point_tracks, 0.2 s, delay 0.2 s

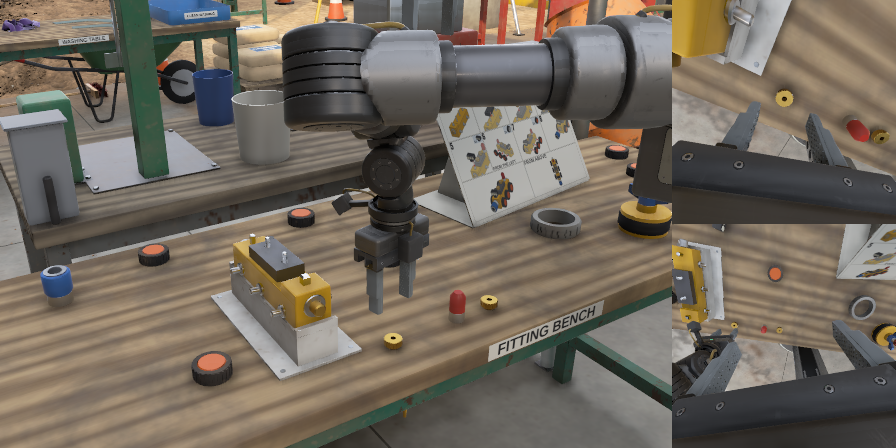R 151 -310 1126, 1 90 43, 60 -35 72, 110. L 82 108 1037, 2 90 43, 73 -30 62, 56. Base. Camera 1448, -1 -91 -42
0: (432.0, -47.6, 1.074)
1: (407.4, 38.0, 1.079)
2: (448.0, 26.0, 1.172)
10: (391.7, 222.6, 0.986)
11: (406.9, 286.3, 1.060)
12: (372.6, 305.0, 1.013)
base: (0.000, 0.000, 0.000)

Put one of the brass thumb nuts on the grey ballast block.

0: (432.0, -47.6, 1.075)
1: (407.4, 38.0, 1.079)
2: (448.0, 26.0, 1.172)
10: (395.5, 244.3, 0.998)
11: (410.3, 305.7, 1.072)
12: (376.5, 325.0, 1.026)
